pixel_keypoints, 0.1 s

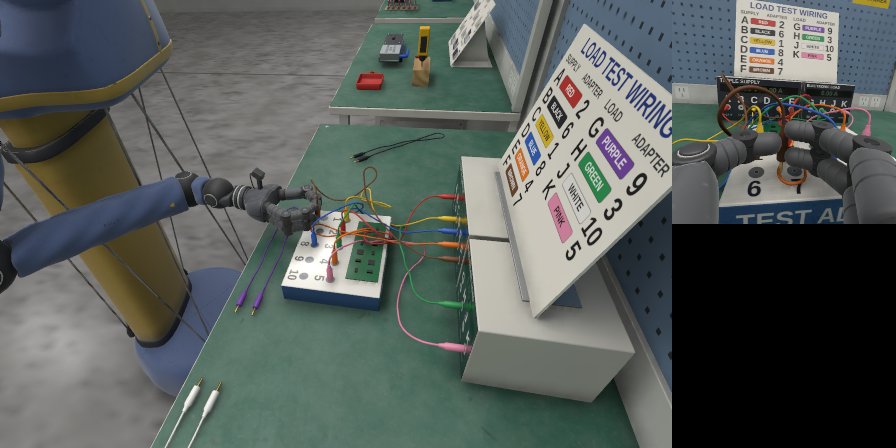R -43 -30 849, 95 17 -28, -32 62 -71, 3, tips 0 -14 159, 15 10 161, -15 12 161. Base. Camera 1416, -5 -76 -65

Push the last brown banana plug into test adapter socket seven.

R434462489482471486480478492t500512492i500490494m500489494 B500500500
